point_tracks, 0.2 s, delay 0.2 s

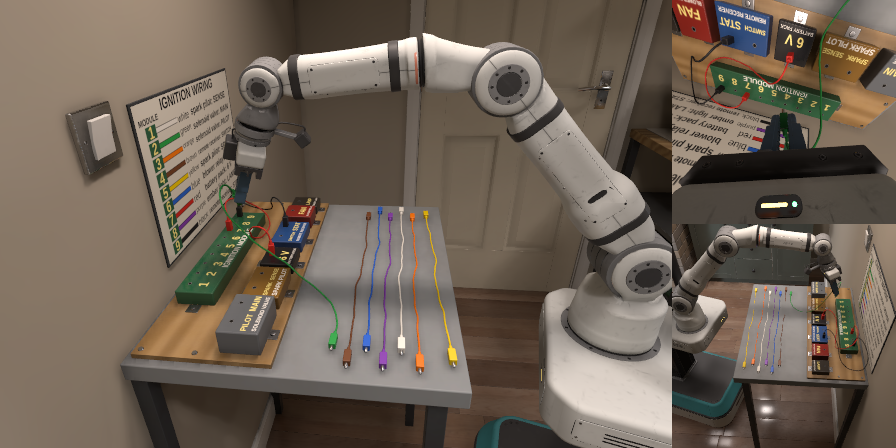R -184 -58 823, -30 77 56, 16 62 -77, 11. Base. Camera 1350, -4 -89 -46
0: (251.4, 137.8, 0.756)
1: (239.6, 188.4, 0.835)
2: (239.5, 197.4, 0.811)
base: (0.000, 0.000, 0.000)

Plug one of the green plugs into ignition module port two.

0: (233.6, 175.7, 0.738)
1: (210.3, 223.6, 0.803)
2: (206.5, 229.0, 0.785)
